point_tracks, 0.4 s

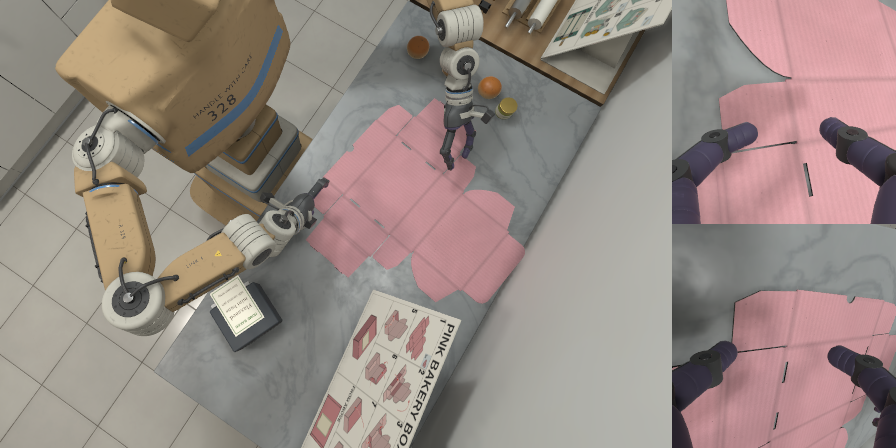R -45 -60 1024, 32 -33 89, 44 -78 -45, 65, tips 0 -42 145, 0 40 145. L 302 -161 1062, 16 80 58, -71 50 -50, 44, tips 0 34 145, 0 -27 143. Base. Camera 1068, 0 -19 -98
0: (296.2, 213.7, 0.918)
1: (308.8, 212.1, 1.043)
2: (323.9, 183.1, 1.005)
3: (0.000, -0.042, 0.145)
4: (0.000, 0.040, 0.145)
10: (458.0, 111.2, 0.993)
11: (450.4, 163.2, 1.046)
12: (465.1, 152.1, 1.078)
13: (0.000, 0.034, 0.145)
14: (0.000, -0.027, 0.143)
base: (0.000, 0.000, 0.000)

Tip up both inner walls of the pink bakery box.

0: (295.8, 219.3, 0.929)
1: (309.1, 216.3, 1.055)
2: (324.5, 186.7, 1.012)
3: (0.000, -0.043, 0.145)
4: (0.000, 0.043, 0.145)
10: (457.6, 111.8, 0.997)
11: (447.0, 165.8, 1.043)
12: (467.5, 150.3, 1.088)
13: (0.000, 0.043, 0.145)
14: (0.000, -0.043, 0.146)
